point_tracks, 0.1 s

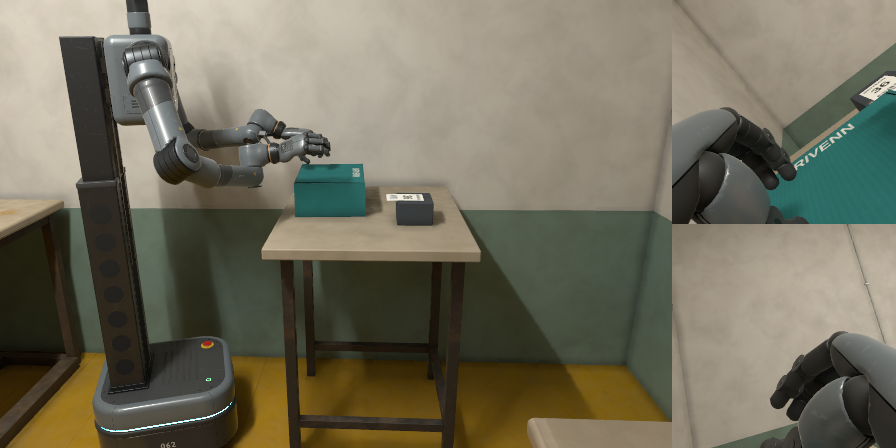R -43 -235 1664, 83 15 54, 55 -38 -74, 26, tips 17 26 124, 25 68 125, 6 68 125, -14 68 121. L -80 -235 1866, 48 84 24, -87 45 19, 34, tips 17 -23 123, 26 -72 124, 6 -75 124, -15 -74 121. Base. Camera 1318, -1 -95 -31
0: (287.5, 138.7, 1.600)
1: (317.3, 151.3, 1.681)
2: (325.1, 144.2, 1.647)
3: (0.017, 0.026, 0.124)
4: (0.025, 0.068, 0.125)
5: (0.006, 0.068, 0.125)
6: (-0.014, 0.068, 0.121)
10: (294.9, 125.5, 1.836)
11: (305.4, 159.5, 1.871)
12: (318.7, 152.3, 1.861)
13: (0.017, -0.023, 0.123)
14: (0.026, -0.072, 0.124)
15: (0.006, -0.075, 0.124)
16: (-0.015, -0.074, 0.121)
base: (0.000, 0.000, 0.000)

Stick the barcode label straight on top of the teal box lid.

0: (287.4, 138.8, 1.600)
1: (317.2, 151.4, 1.681)
2: (325.0, 144.3, 1.647)
3: (0.017, 0.025, 0.124)
4: (0.025, 0.067, 0.125)
5: (0.006, 0.068, 0.124)
10: (297.5, 125.4, 1.831)
11: (308.7, 159.1, 1.865)
12: (320.8, 152.5, 1.856)
13: (0.017, -0.024, 0.123)
14: (0.026, -0.069, 0.125)
15: (0.006, -0.071, 0.124)
16: (-0.015, -0.070, 0.121)
